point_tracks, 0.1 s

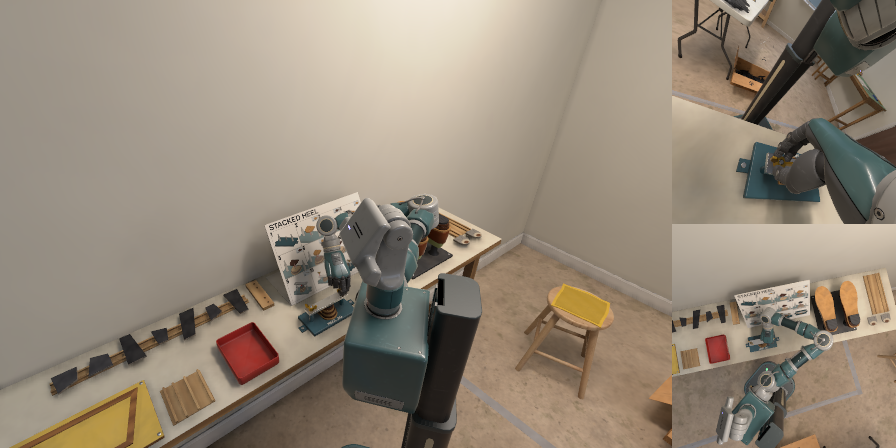R 20 222 1251, 0 85 52, 33 49 -81, 8, tips 15 35 124, 24 57 126, 6 58 125, -11 42 56, -22 42 51. Base. Camera 937, 1 -85 -53
0: (341.0, 259.7, 1.188)
1: (339.4, 285.2, 1.262)
2: (342.2, 290.3, 1.240)
3: (0.015, 0.035, 0.124)
4: (0.024, 0.057, 0.126)
5: (0.006, 0.058, 0.125)
6: (-0.011, 0.042, 0.056)
7: (-0.022, 0.042, 0.051)
base: (0.000, 0.000, 0.000)

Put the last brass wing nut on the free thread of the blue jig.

0: (341.2, 259.9, 1.189)
1: (340.4, 285.9, 1.261)
2: (341.2, 289.8, 1.244)
3: (0.019, 0.055, 0.116)
4: (0.021, 0.042, 0.120)
5: (0.006, 0.048, 0.121)
6: (-0.011, 0.043, 0.056)
base: (0.000, 0.000, -0.001)
